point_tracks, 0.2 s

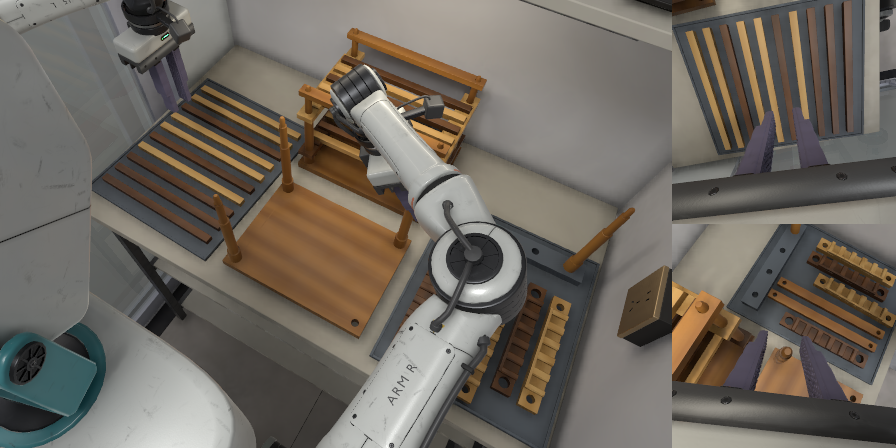R 148 -40 807, 46 52 73, -15 85 -51, 45. L -304 -240 892, -4 51 86, -54 72 -44, 25. Base. Camera 846, 4 -51 -86
0: (394.9, 157.5, 0.719)
1: (421.0, 185.2, 0.823)
2: (419.0, 215.9, 0.790)
10: (158.5, 45.9, 0.789)
11: (168.6, 105.1, 0.882)
12: (184.6, 91.3, 0.902)
base: (0.000, 0.000, 0.000)

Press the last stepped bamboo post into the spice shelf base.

0: (394.4, 157.4, 0.719)
1: (420.4, 185.1, 0.823)
2: (418.3, 215.8, 0.790)
10: (158.4, 45.9, 0.789)
11: (168.5, 105.1, 0.882)
12: (184.5, 91.3, 0.902)
